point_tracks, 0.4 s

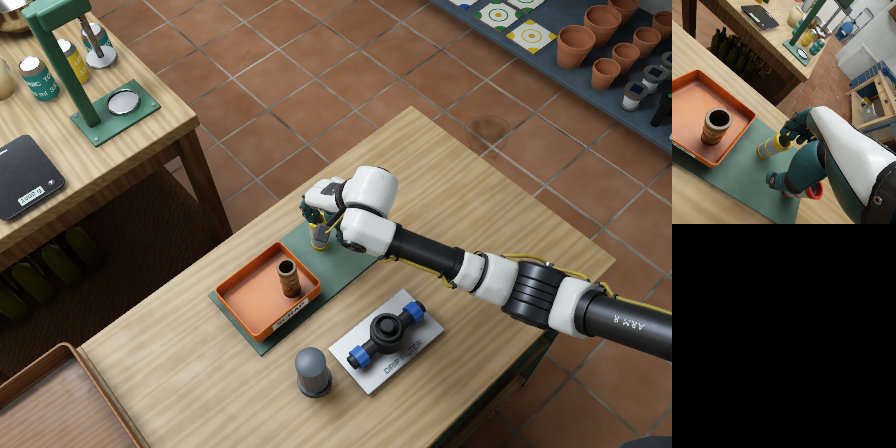R -20 4 1194, 4 54 84, -73 -56 39, 58, tips 15 10 124, 21 83 126, 4 84 125, -13 84 121, -28 86 109. Base. Camera 2012, -5 -53 -84
0: (321.0, 188.6, 1.093)
1: (339.5, 236.4, 1.179)
2: (310.2, 213.6, 1.209)
3: (0.015, 0.010, 0.124)
4: (0.021, 0.083, 0.126)
5: (0.004, 0.084, 0.125)
6: (-0.013, 0.084, 0.121)
7: (-0.028, 0.086, 0.109)
base: (0.000, 0.000, 0.000)

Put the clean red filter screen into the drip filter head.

0: (357.1, 160.5, 1.126)
1: (371.6, 210.2, 1.210)
2: (345.1, 186.6, 1.244)
3: (0.015, 0.010, 0.125)
